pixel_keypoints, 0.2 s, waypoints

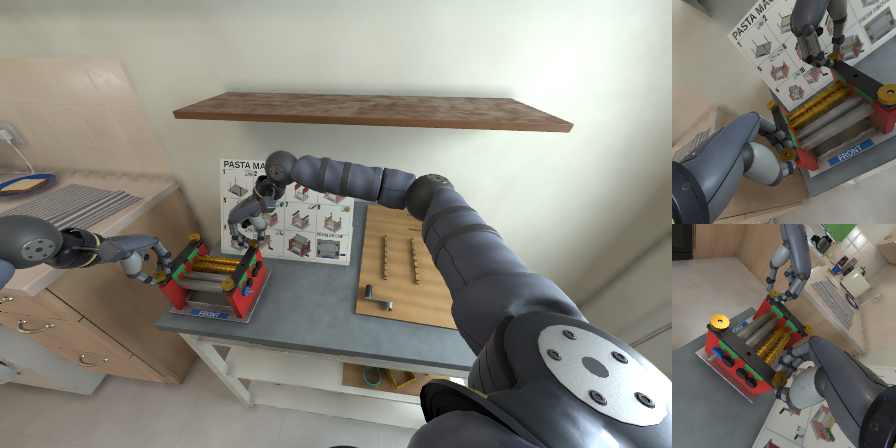R -218 46 590, 0 78 62, -100 3 -5, 15, tips 11 31 124, 24 61 125, 5 60 125, -10 43 56, -22 42 51. L -400 112 507, 0 78 62, -11 62 -78, 16, tips 15 -30 124, 24 -61 125, 6 -62 125, -10 -43 56, -22 -42 51. Base. Head -33 39. Camera 545, 0 -78 -63

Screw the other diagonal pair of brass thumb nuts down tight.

R404467498420525495412524503t516531487i497484493m501485493r501499501l500500500 L290514498317579512327568487t497469487i498514495m500513494r500501500l501501501 B500500500 E505501
